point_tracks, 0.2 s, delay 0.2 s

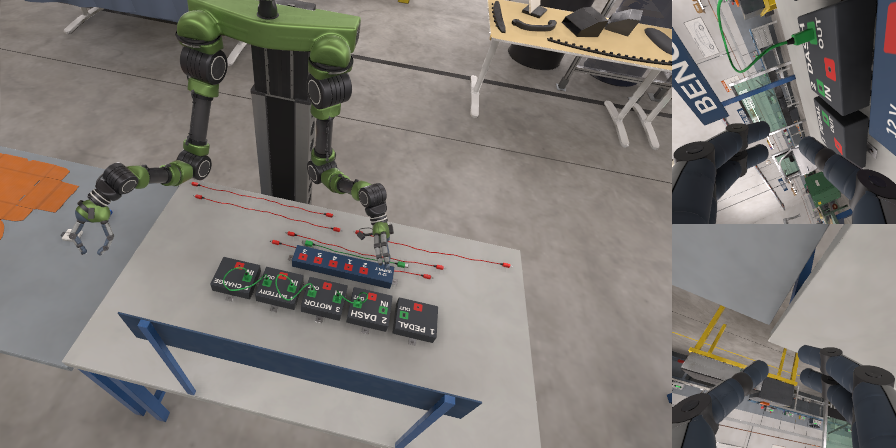R -748 78 1199, -10 99 13, 91 4 42, 27, tips 0 -23 146, 12 21 147, -12 21 146. L 163 127 1290, 6 86 -50, 34 45 82, 26, tips 0 22 145, 12 -21 147, -12 -21 146. Base. Camera 1203, 8 -63 -78
0: (92.3, 209.6, 1.184)
1: (82.4, 248.3, 1.189)
2: (100.2, 248.4, 1.209)
3: (0.000, -0.023, 0.146)
4: (0.012, 0.021, 0.147)
5: (-0.012, 0.021, 0.146)
10: (380.1, 229.6, 1.350)
11: (386.0, 263.9, 1.309)
12: (382.7, 258.7, 1.271)
13: (0.000, 0.022, 0.145)
14: (0.012, -0.021, 0.147)
15: (-0.012, -0.021, 0.146)
base: (0.000, 0.000, 0.000)

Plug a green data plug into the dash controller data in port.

0: (92.3, 209.7, 1.184)
1: (82.4, 248.3, 1.189)
2: (100.3, 248.5, 1.209)
3: (0.000, -0.023, 0.145)
10: (376.6, 228.5, 1.364)
11: (387.3, 261.3, 1.322)
12: (388.4, 255.1, 1.283)
15: (-0.012, -0.021, 0.147)
